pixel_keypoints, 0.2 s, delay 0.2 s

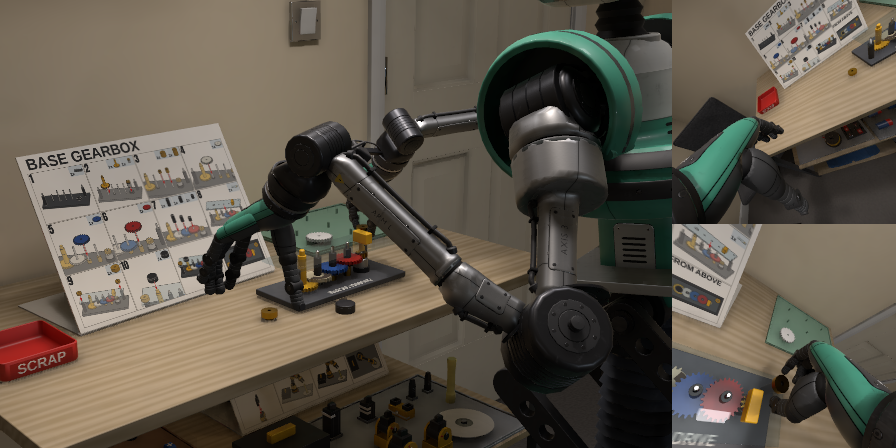R 51 4 1755, 0 96 28, -49 -24 84, 22, tips 15 21 124, 15 73 125, 6 43 74, -10 40 66, -21 39 60. L -93 84 1169, 0 96 28, 80 16 -57, 96, tips 15 12 123, 21 -106 124, 4 -106 125, -13 -107 122, -28 -104 102. Base. Camera 580, 0 -96 -28

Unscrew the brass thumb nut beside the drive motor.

R527407500531505502521497499t500505500i500496500m499500500r500500500l500500500 L422459500 B500500500
